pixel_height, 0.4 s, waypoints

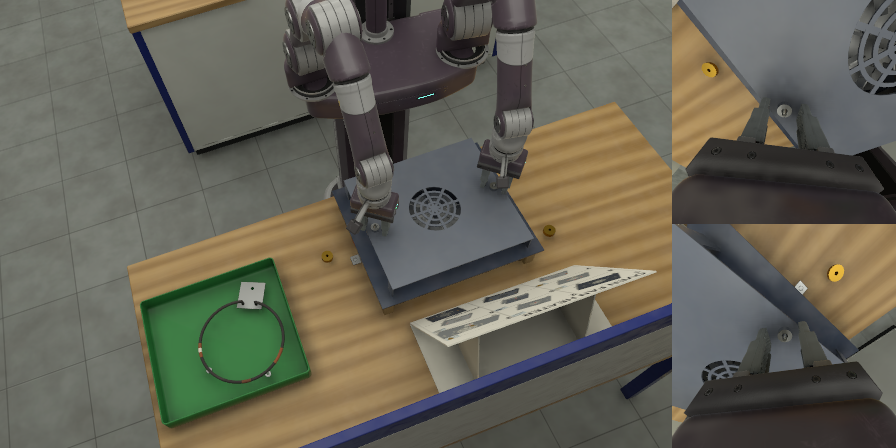R 8 1140 664, 0 100 1, -95 0 32, 40. L 291 1141 767, 0 100 0, -92 0 38, 40. Base. Camera 1277, -6 86 51, 100 7 0

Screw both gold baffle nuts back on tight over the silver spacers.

R358222158500500500500 L507180162500500501500 B500500500
